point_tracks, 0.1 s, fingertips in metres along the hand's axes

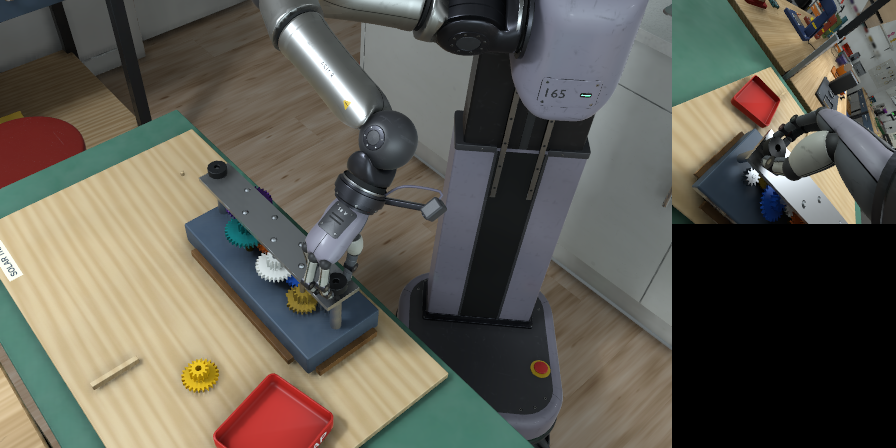R -1 74 907, 0 67 74, -73 50 -46, 23, tips 14 20 105, 20 56 105, 5 56 105, -8 34 50. Base. Camera 1730, 1 -68 -74
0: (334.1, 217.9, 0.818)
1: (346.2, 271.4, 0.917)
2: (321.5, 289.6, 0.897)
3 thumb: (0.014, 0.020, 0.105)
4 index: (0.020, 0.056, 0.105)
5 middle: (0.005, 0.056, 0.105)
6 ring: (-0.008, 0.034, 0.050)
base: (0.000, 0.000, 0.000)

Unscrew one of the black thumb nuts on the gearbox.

0: (335.7, 217.9, 0.819)
1: (338.0, 272.5, 0.917)
2: (332.4, 289.5, 0.898)
3 thumb: (0.012, 0.035, 0.101)
4 index: (0.019, 0.049, 0.104)
5 middle: (0.005, 0.052, 0.103)
6 ring: (-0.008, 0.035, 0.048)
